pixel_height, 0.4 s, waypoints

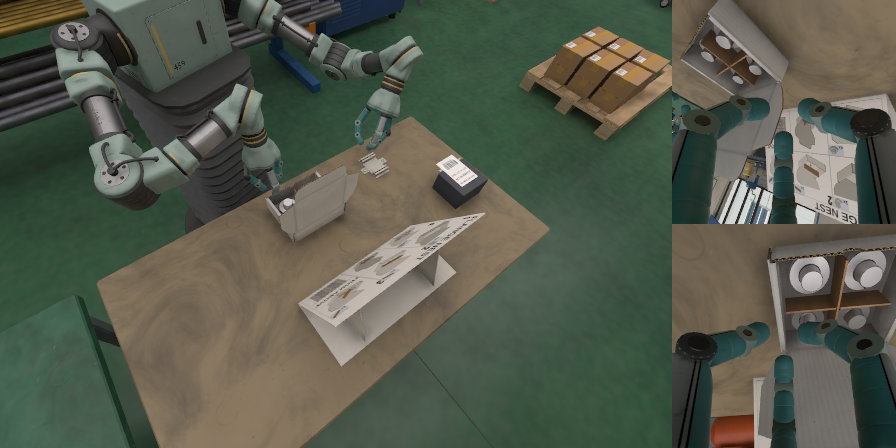R -151 695 541, 13 98 -14, 99 -12 4, 28, tips 0 -22 146, 19 11 146, -19 11 146. L 120 660 678, -31 81 -50, 79 51 34, 28, tips 0 22 146, 19 -11 146, -19 -11 147. Base. Camera 846, 3 85 52, 100 -4 0

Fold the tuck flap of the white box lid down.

R270185151500500500501t500500500i500500500m500500500 L368143186500500500501t500500500i500500500m500500500 B511582397
